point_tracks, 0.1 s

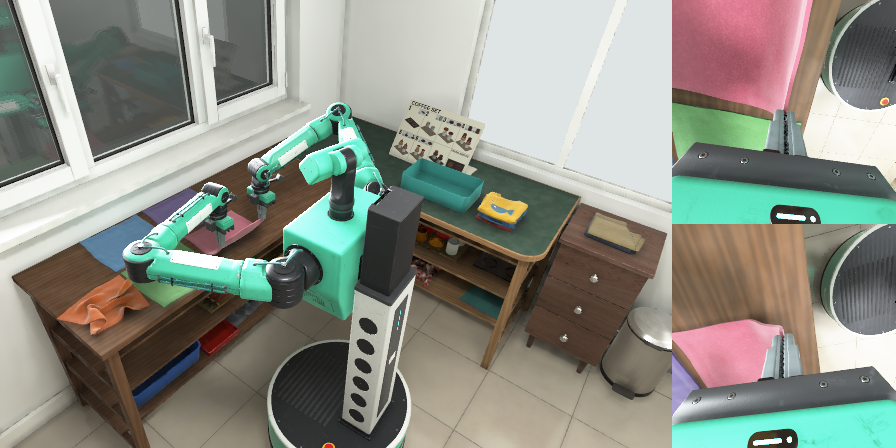R -292 -32 1895, -5 81 59, 78 40 -48, 2. L -420 66 1754, -5 80 60, 79 40 -47, 3. Base. Camera 1963, 5 -80 -60
0: (259.9, 189.2, 1.824)
1: (259.1, 213.9, 1.901)
2: (263.1, 216.1, 1.890)
10: (216.7, 214.4, 1.682)
11: (222.1, 242.4, 1.749)
12: (217.9, 239.8, 1.759)
base: (0.000, 0.000, 0.000)

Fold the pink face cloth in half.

0: (255.8, 182.7, 1.822)
1: (255.6, 207.9, 1.897)
2: (259.4, 210.0, 1.887)
10: (211.9, 207.2, 1.680)
11: (217.6, 235.6, 1.746)
12: (213.9, 233.4, 1.756)
